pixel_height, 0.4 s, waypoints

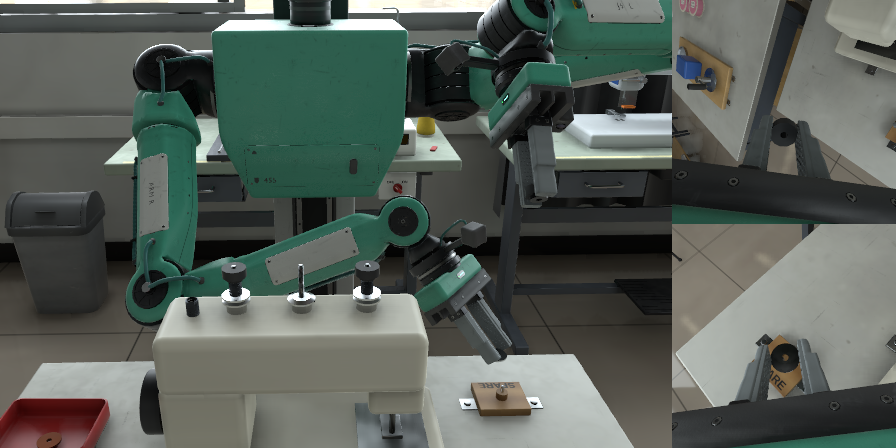R 212 481 709, 57 71 -42, -59 0 -81, 28. L 210 223 614, 0 74 -67, -15 66 74, 23. Base. Camera 576, 0 39 92, 100 0 0

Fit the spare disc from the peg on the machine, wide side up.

R400283195499528500490 L536189354500500500489 B500500500
